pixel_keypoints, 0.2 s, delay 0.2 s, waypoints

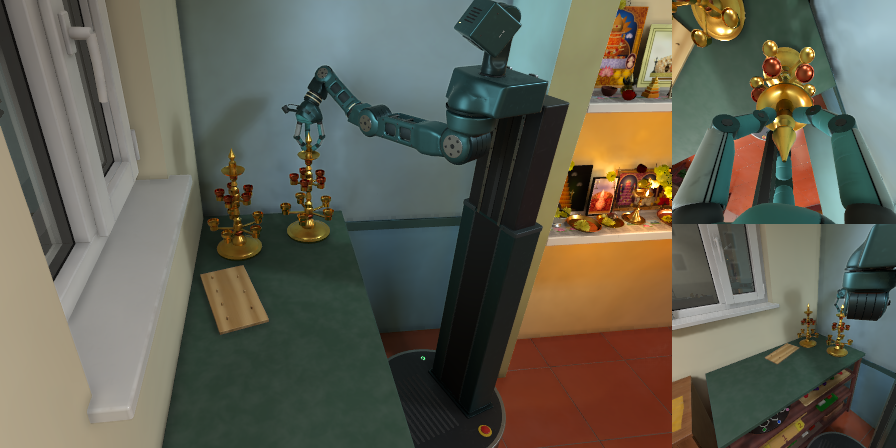R -97 -281 1727, -4 86 51, 78 -30 56, 23, tips 0 -20 153, 18 11 152, -17 10 152. Base. Camera 1019, 3 -86 -51

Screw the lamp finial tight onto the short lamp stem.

R472333500468382506476382494t500506497i494496497m505497497 B500500500
